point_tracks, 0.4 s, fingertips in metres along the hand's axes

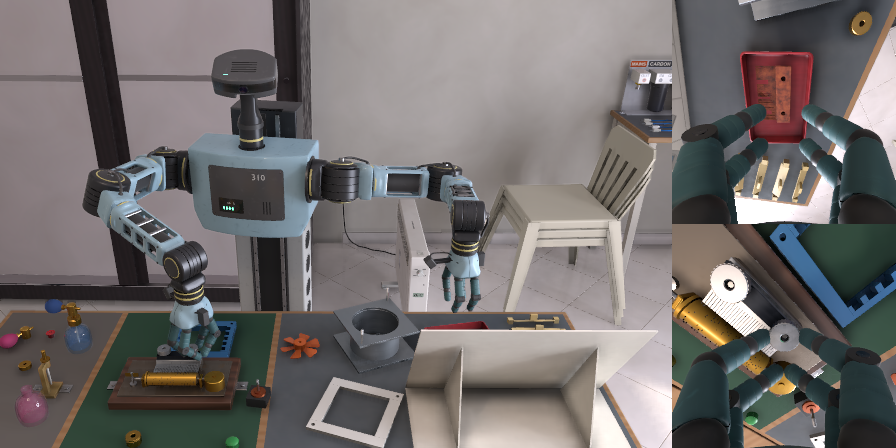R -301 272 1357, 0 89 45, 68 -32 65, 22, tips 18 -18 131, 19 20 131, -19 8 128, -19 -8 128. L 285 178 1464, 0 89 45, -19 -44 88, 31, tips 19 23 131, 19 -24 131, -19 -23 131, -19 23 131. Base. Camera 1733, 0 -89 -45
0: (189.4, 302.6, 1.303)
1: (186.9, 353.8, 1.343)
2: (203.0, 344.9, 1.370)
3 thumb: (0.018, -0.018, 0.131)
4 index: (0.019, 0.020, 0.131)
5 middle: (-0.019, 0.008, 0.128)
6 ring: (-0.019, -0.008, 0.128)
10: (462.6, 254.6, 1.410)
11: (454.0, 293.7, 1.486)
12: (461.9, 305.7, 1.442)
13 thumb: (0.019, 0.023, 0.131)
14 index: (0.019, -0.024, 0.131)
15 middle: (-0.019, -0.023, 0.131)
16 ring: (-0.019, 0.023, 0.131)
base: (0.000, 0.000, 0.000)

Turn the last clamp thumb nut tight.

0: (180.9, 304.2, 1.297)
1: (180.9, 350.2, 1.354)
2: (192.7, 351.7, 1.349)
3 thumb: (0.018, -0.012, 0.129)
4 index: (0.019, 0.011, 0.128)
5 middle: (-0.019, 0.011, 0.129)
6 ring: (-0.019, -0.011, 0.129)
10: (462.7, 254.7, 1.410)
11: (454.1, 293.8, 1.486)
12: (462.0, 305.8, 1.442)
14 index: (0.019, -0.023, 0.131)
